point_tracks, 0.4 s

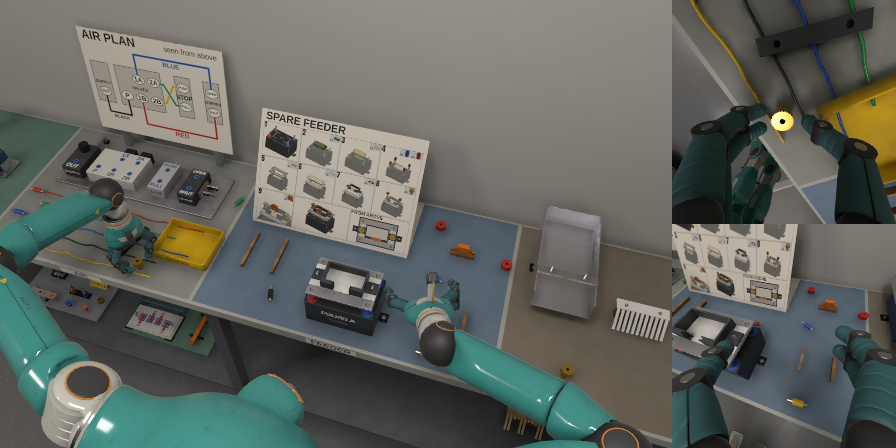R 172 136 1195, -1 -27 96, 100 -4 0, 113, tips 0 -66 145, 12 64 147, -12 64 146. L -490 88 1452, 3 65 76, 75 -52 41, 38, tips 0 28 146, 12 -27 147, -12 -27 147. Base. Camera 2054, -3 -64 -77
0: (429.1, 314.3, 1.079)
1: (386.9, 291.1, 1.195)
2: (452.1, 288.5, 1.195)
3: (0.000, -0.066, 0.145)
4: (0.012, 0.064, 0.147)
5: (-0.012, 0.064, 0.146)
10: (121.5, 227.4, 1.360)
11: (146.7, 252.3, 1.464)
12: (125.9, 264.9, 1.440)
13: (0.000, 0.028, 0.146)
14: (0.012, -0.027, 0.147)
15: (-0.012, -0.027, 0.147)
base: (0.000, 0.000, 0.000)

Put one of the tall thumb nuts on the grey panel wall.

0: (429.0, 314.2, 1.079)
1: (386.7, 290.9, 1.195)
2: (452.1, 288.4, 1.194)
4: (0.012, 0.063, 0.147)
5: (-0.012, 0.065, 0.146)
10: (121.8, 227.8, 1.362)
11: (145.2, 253.6, 1.464)
12: (128.0, 264.1, 1.444)
13: (0.000, 0.022, 0.146)
14: (0.012, -0.022, 0.147)
15: (-0.012, -0.022, 0.147)
